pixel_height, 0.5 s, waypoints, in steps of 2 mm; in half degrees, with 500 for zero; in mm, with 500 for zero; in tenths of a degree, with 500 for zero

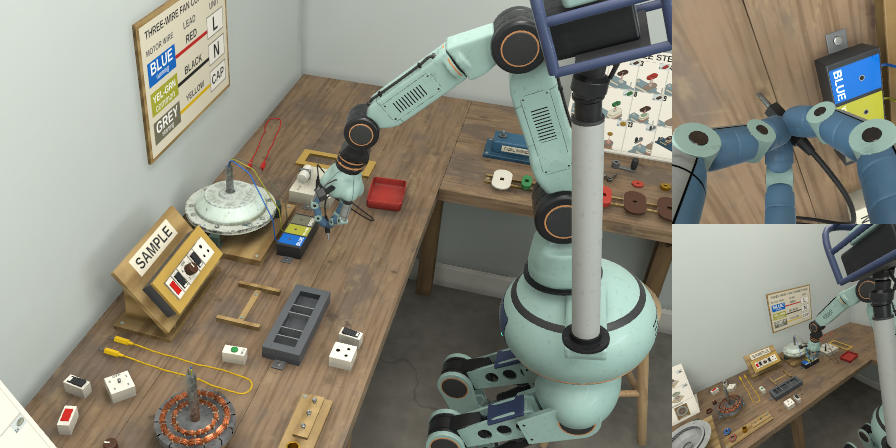R 17 993 1441, -25 97 3, -44 -14 89, 0, tips 0 -4 143, 10 2 145, -9 2 145. Base. Camera 1894, 2 57 82, 100 -3 0

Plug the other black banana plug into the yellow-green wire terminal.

R304208442556490518526t500517488i471486476m531486474
